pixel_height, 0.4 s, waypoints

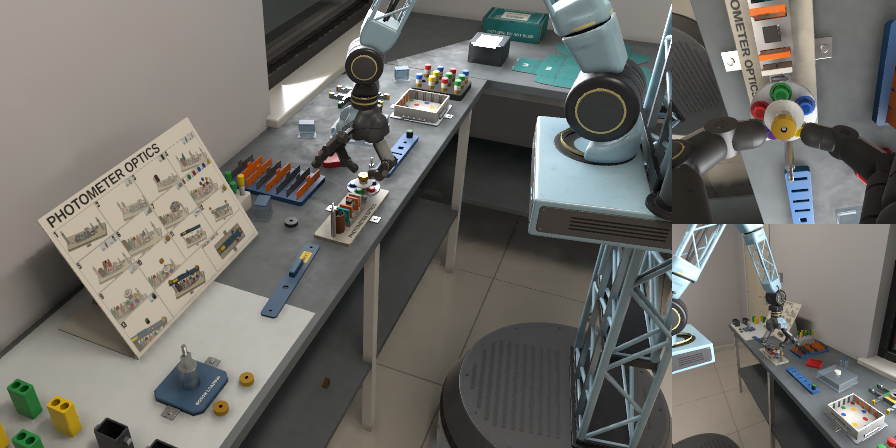R 52 805 1350, -1 100 1, -81 -1 58, 29, tips 0 -27 158, 30 114 166, 0 25 160, -30 117 163. Base. Camera 888, -1 58 82, 100 1 0

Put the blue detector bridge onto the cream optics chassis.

R350172117500500500489t500505500i500510491m500494500r500508494 B500500500
